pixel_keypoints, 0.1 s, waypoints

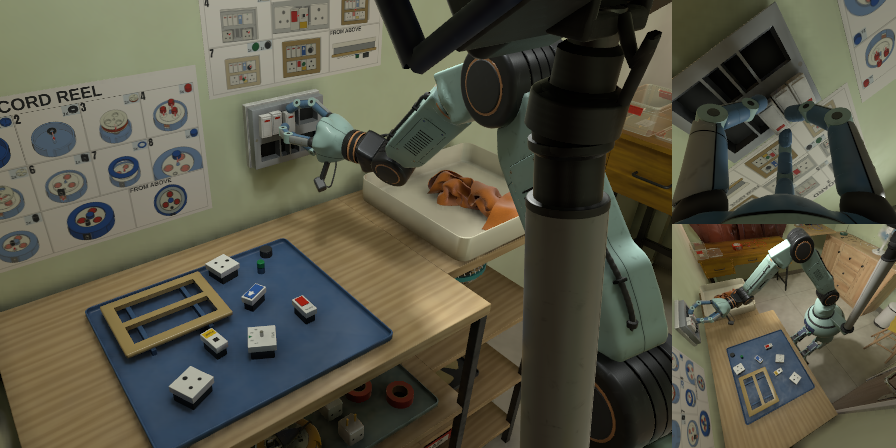R -97 -197 1122, -82 -32 48, -26 -54 -80, 32, tips 0 -30 147, 8 4 139, -27 18 147. Base. Camera 663, 1 -85 -53

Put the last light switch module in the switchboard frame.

R496371508450358502445339513t500516494i500500500m515480492 B500500500
